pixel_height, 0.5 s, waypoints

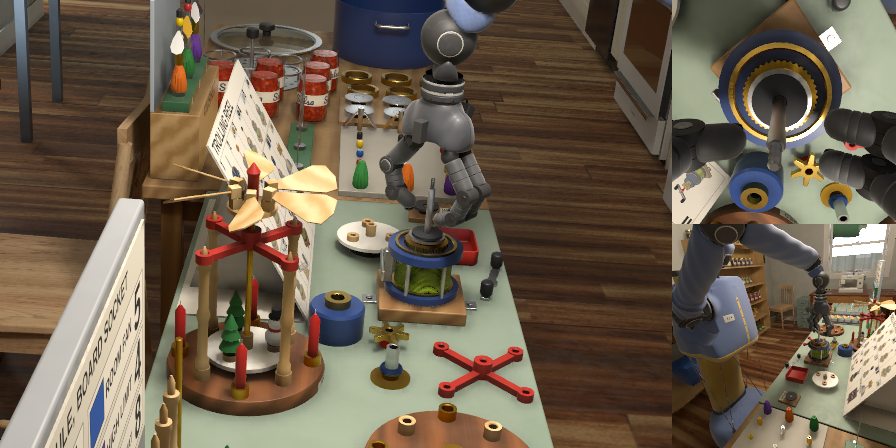R 177 652 1490, -1 100 0, 75 1 -66, 48, tips 0 -36 159, 15 35 160, -15 35 160. Base. Camera 807, 3 41 91, 100 -7 0

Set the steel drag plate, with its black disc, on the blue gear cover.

R425232118500509499501t500500500i500500500m500500500 B500500500
